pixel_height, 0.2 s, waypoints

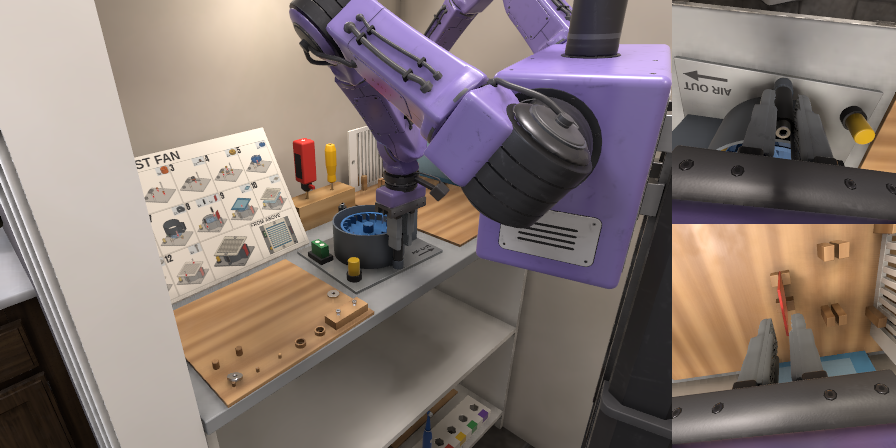R 197 383 1227, 0 100 1, -67 -1 74, 17. L 112 448 828, 0 100 0, -81 0 -59, 19. Base. Camera 522, -2 44 90, 100 5 0

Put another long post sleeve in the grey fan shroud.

R412151139500501500500 L399240074500499500510 B500500501
